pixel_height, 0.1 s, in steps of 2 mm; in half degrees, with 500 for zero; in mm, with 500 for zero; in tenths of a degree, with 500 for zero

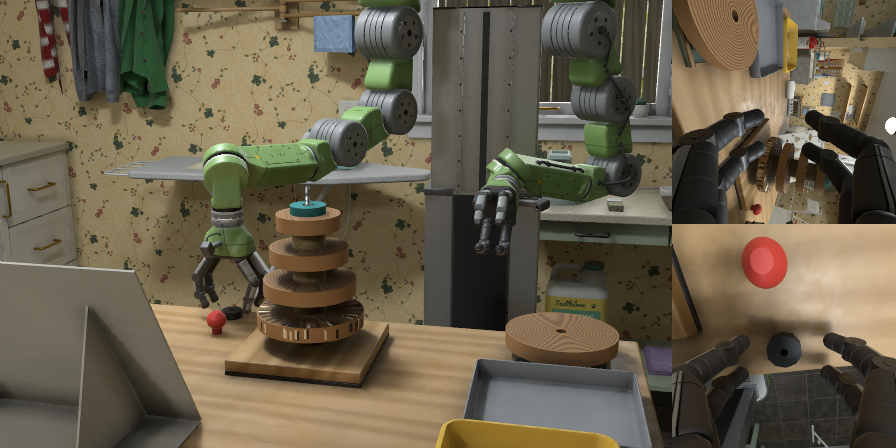R -205 500 1448, 0 100 0, -94 0 34, 70, tips 19 -40 146, 18 46 146, -18 46 146, -18 -46 146. L 266 359 1385, -32 27 -91, -9 -96 -26, 38, tips 18 28 146, 18 -27 146, -18 -27 146, -18 27 146. Base. Camera 1391, 0 24 97, 100 2 0

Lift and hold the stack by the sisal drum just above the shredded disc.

R244288458498511502499t500498500i500497501m500497501r500503501 L489232516500500500500t500500500i500500500m500500500r500500500 B500500500
